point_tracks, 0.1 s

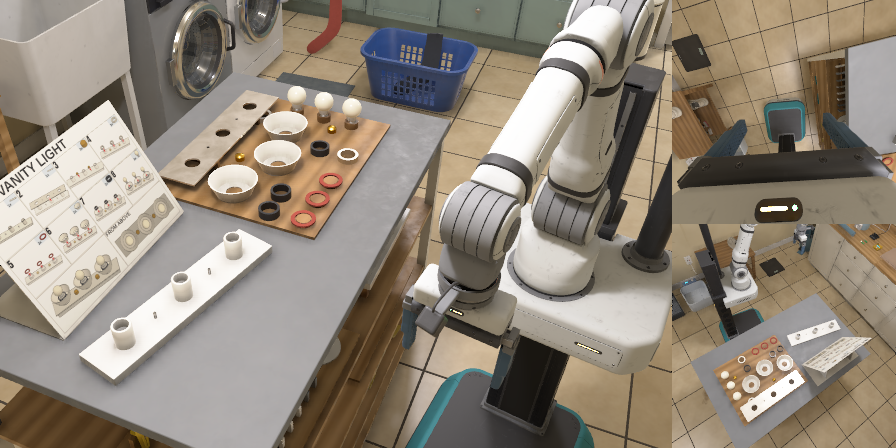R 147 168 863, -2 76 64, -86 -34 38, 110. Base. Camera 1015, 2 -77 -64
0: (464.9, 289.3, 0.786)
1: (500.7, 377.8, 0.838)
2: (405.3, 335.3, 0.888)
base: (0.000, 0.000, 0.000)

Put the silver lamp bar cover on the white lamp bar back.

0: (464.2, 290.4, 0.785)
1: (500.1, 378.8, 0.838)
2: (404.7, 336.3, 0.887)
base: (0.000, 0.002, -0.087)
